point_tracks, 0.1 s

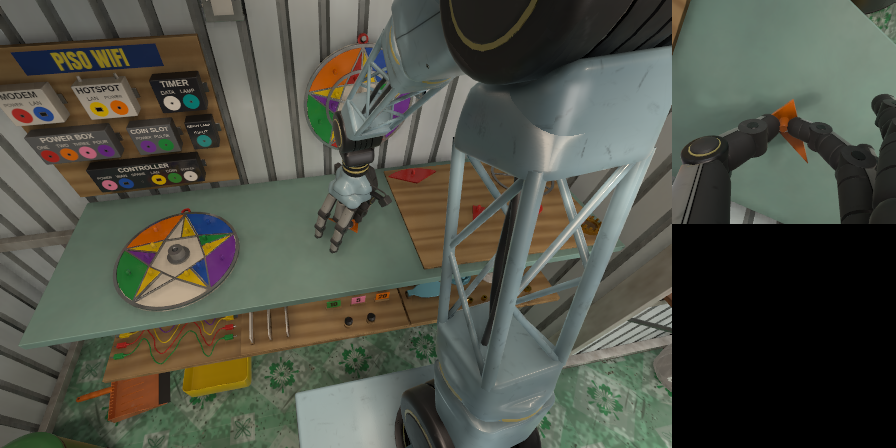R 46 -12 833, 1 63 78, -74 53 -41, 6, tips 0 -16 175, 30 96 176, 0 13 176, -30 94 176. Base. Camera 724, 0 -66 -75
0: (353.8, 185.8, 0.740)
1: (355.8, 215.9, 0.838)
2: (348.8, 221.0, 0.827)
3: (0.000, -0.016, 0.175)
4: (0.030, 0.096, 0.176)
5: (0.000, 0.013, 0.176)
6: (-0.030, 0.094, 0.176)
base: (0.000, 0.000, 0.000)

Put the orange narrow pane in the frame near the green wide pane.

0: (328.6, 190.0, 0.730)
1: (332.3, 220.0, 0.829)
2: (327.7, 224.8, 0.819)
3: (0.000, 0.000, 0.168)
4: (0.030, 0.095, 0.176)
5: (0.000, -0.003, 0.170)
